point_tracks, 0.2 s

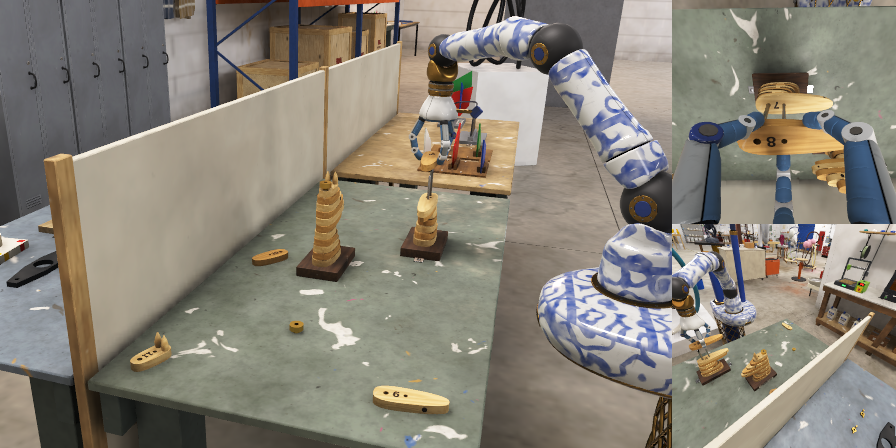R 244 -168 1556, -3 94 34, -73 21 -64, 53, tips 0 -34 147, 29 16 146, -31 17 147. Base. Camera 627, 3 -94 -35
0: (438.2, 105.9, 1.515)
1: (443.2, 152.6, 1.579)
2: (424.5, 156.8, 1.533)
3: (0.000, -0.034, 0.147)
4: (0.029, 0.016, 0.146)
5: (-0.031, 0.017, 0.147)
base: (0.000, 0.000, 0.000)

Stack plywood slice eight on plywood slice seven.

0: (437.7, 106.4, 1.515)
1: (441.3, 153.5, 1.575)
2: (426.4, 157.0, 1.538)
3: (0.000, -0.028, 0.145)
4: (0.023, 0.016, 0.145)
5: (-0.019, 0.008, 0.143)
